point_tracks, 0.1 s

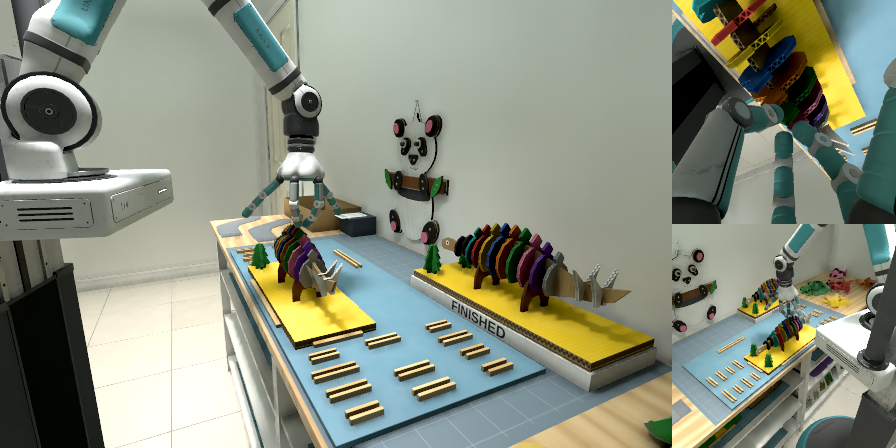R -80 -9 817, -2 99 12, 43 12 -89, 15, tips 0 -15 146, 112 -37 129, 10 13 147, -9 12 147, -112 -36 129. Base. Camera 371, -1 -97 -22
0: (299.9, 165.1, 0.802)
1: (296.7, 218.3, 0.833)
2: (302.0, 220.1, 0.802)
3: (0.000, -0.015, 0.146)
4: (0.112, -0.037, 0.129)
5: (0.010, 0.013, 0.147)
6: (-0.009, 0.012, 0.147)
7: (-0.112, -0.036, 0.129)
base: (0.000, 0.000, 0.000)

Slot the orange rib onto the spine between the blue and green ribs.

0: (299.0, 158.8, 0.800)
1: (294.1, 211.9, 0.840)
2: (303.1, 214.4, 0.790)
3: (0.000, -0.033, 0.147)
4: (0.112, -0.037, 0.130)
5: (0.015, 0.021, 0.147)
6: (-0.015, 0.021, 0.147)
7: (-0.113, -0.036, 0.129)
